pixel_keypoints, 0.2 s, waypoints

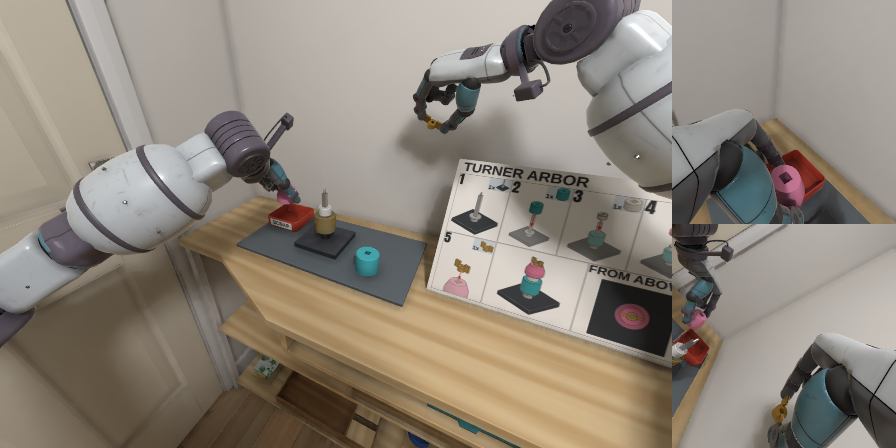R 209 -224 554, 1 37 93, -77 -59 25, 20, tips 22 30 153, 23 85 154, 9 56 78. L -131 -82 685, 44 50 74, 66 37 -65, 32, tips 22 -21 153, 22 -91 155, 9 -56 79. Base. Head 9 30. Camera 432, 0 -86 -50

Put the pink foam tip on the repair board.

R621261500602346502592337496t501513497i502487497m500500500 L408452569441493569434486553t501485498i502514498m500500500 B500500500
